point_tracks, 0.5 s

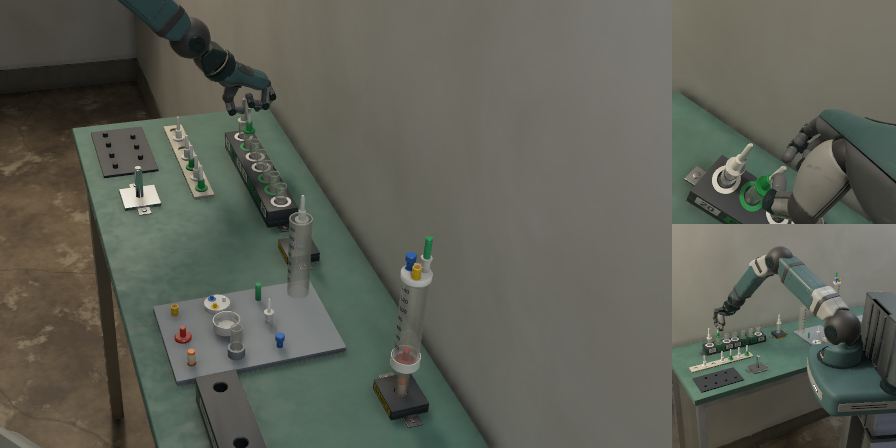R -174 -223 1877, -4 72 69, 95 -18 25, 9, tips 18 30 107, 18 63 107, 7 44 68. Base. Camera 980, 6 -83 -56
0: (248.0, 63.4, 1.795)
1: (242.5, 114.2, 1.874)
2: (256.2, 112.1, 1.881)
3: (0.018, 0.030, 0.107)
4: (0.018, 0.063, 0.107)
5: (0.007, 0.044, 0.068)
base: (0.000, 0.000, 0.000)

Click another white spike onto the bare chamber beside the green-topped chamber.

0: (219.3, 53.1, 1.812)
1: (213.8, 104.0, 1.890)
2: (226.0, 101.9, 1.898)
3: (0.018, 0.031, 0.107)
4: (0.018, 0.062, 0.108)
5: (0.006, 0.043, 0.074)
